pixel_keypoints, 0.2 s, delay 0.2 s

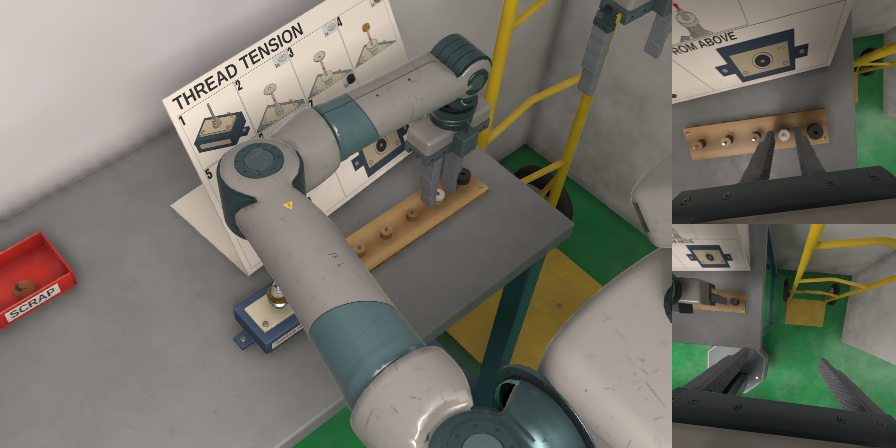R 414 -229 1271, -1 62 79, 81 -46 37, 128. L 163 -54 1393, -1 62 79, 77 -50 40, 34. Base. Camera 1097, 1 -62 -79

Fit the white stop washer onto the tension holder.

R805162500746293500816234500 L609372501605445496597454506 B500500500
